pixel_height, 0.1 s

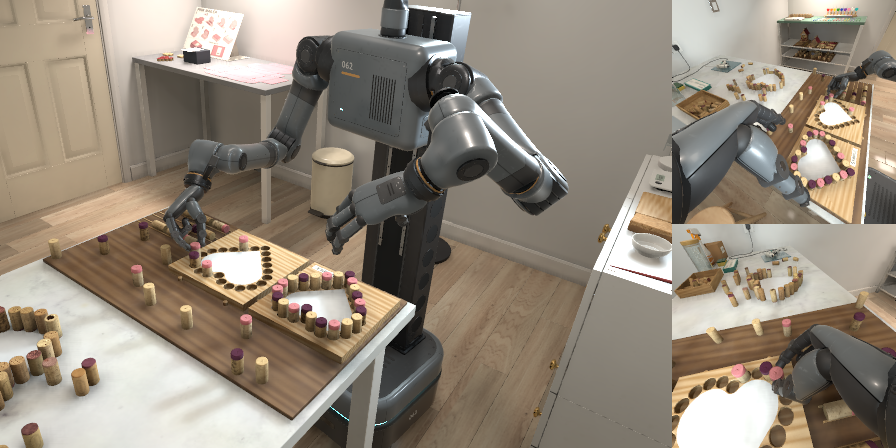R -292 611 1011, 42 76 -50, -87 17 -47, 7, tips 17 30 124, 25 61 125, 6 45 63, -14 43 56. L 77 394 738, -2 86 50, 97 -10 22, 96, tips 17 13 122, 29 -106 123, 6 -107 125, -18 -107 121. Base. Camera 675, 3 47 88, 100 -6 0

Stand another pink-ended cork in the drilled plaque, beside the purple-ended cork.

R192245057500500500493t502510498i499491497m500500501r500500500 L367224282 B500500500
